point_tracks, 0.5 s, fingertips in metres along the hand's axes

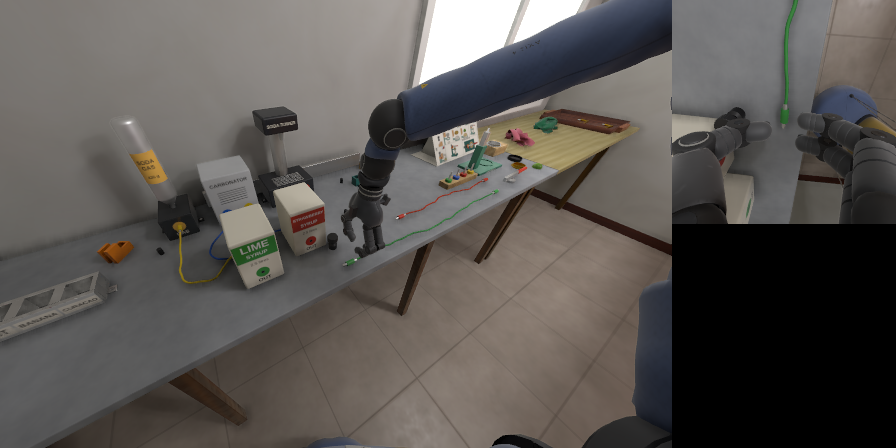R 62 63 678, -12 77 62, 52 58 -62, 28, tips 0 -26 158, 15 25 160, -15 25 160. Base. Head -5 40. Camera 566, 0 -76 -65
0: (363.6, 212.1, 0.603)
1: (351.0, 238.8, 0.693)
2: (360.3, 249.1, 0.663)
3 thumb: (0.000, -0.026, 0.158)
4 index: (0.015, 0.025, 0.160)
5 middle: (-0.015, 0.025, 0.160)
base: (0.000, 0.000, 0.000)
head: (-0.079, 0.700)

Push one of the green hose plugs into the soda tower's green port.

0: (357.8, 227.8, 0.640)
1: (349.2, 251.6, 0.731)
2: (356.3, 262.2, 0.697)
5 middle: (-0.015, 0.025, 0.161)
